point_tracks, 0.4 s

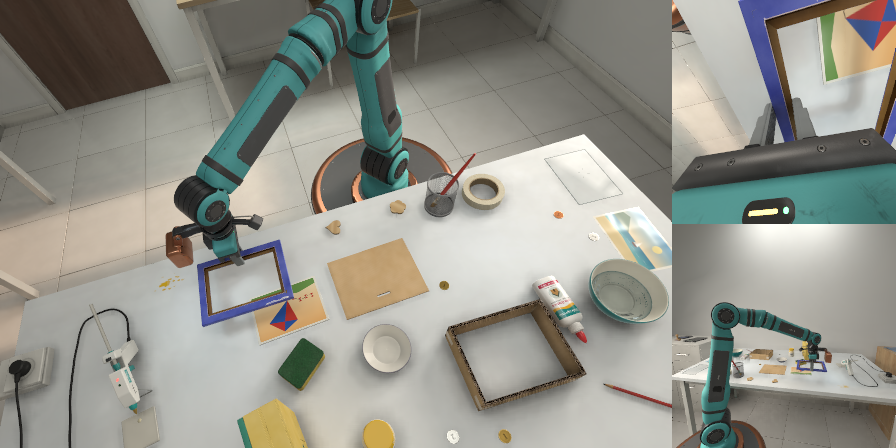R -243 79 944, 11 56 82, 28 78 -57, 25. Base. Camera 890, -10 -56 -82
0: (219.9, 228.2, 0.846)
1: (236.1, 247.3, 0.957)
2: (238.5, 262.1, 0.932)
base: (0.000, 0.000, 0.000)

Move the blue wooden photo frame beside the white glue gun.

0: (180.8, 228.3, 0.899)
1: (200.5, 250.2, 1.003)
2: (201.1, 256.4, 0.992)
